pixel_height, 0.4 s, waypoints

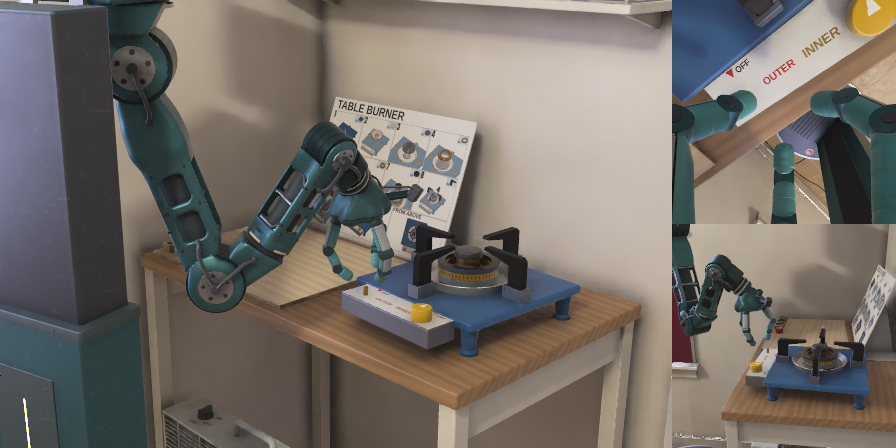R 52 525 1455, 13 99 8, -44 13 -89, 49, tips 0 -33 152, 28 16 152, -28 16 152. Base. Camera 646, 0 29 96, 100 0 0

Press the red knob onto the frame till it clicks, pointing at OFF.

R307256099494473507501t500500500i501500500m500500500 B500500500
